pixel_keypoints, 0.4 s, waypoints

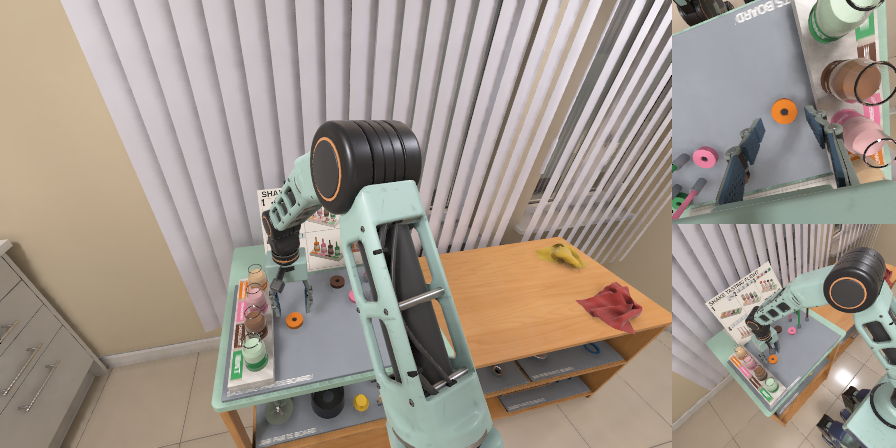R -118 226 764, 0 83 56, -99 9 -13, 68. Base. Camera 699, 0 -82 -57

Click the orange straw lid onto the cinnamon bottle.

R454592536471634532444640534 B500500500
